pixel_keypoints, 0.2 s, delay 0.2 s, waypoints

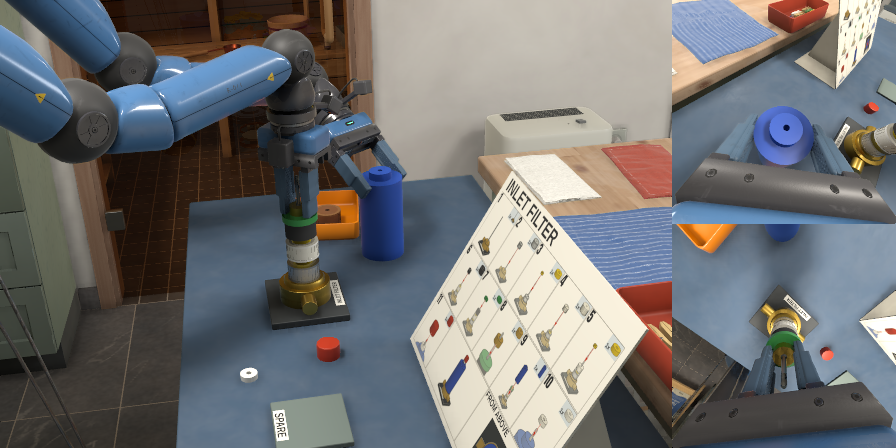R -56 -27 1285, 5 90 43, 88 17 -45, 28. L 74 -71 1442, 56 78 -27, -74 33 -59, 72. Base. Camera 695, -5 -90 -43

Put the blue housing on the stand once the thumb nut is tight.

R456358500451468499474475502 L503354500525447501561424500 B500500500
